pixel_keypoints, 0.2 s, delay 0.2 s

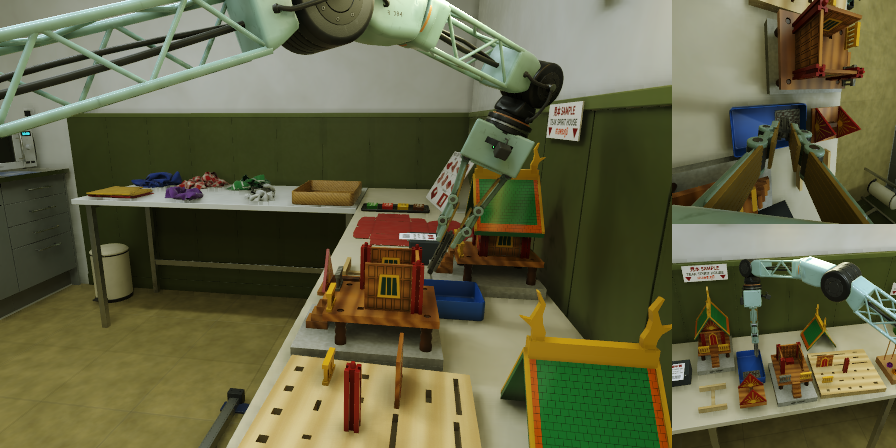R 248 22 934, -38 87 30, -87 -45 19, 19. Camera 427, 0 -97 -23

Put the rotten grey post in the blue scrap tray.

R641467518616541518609535511
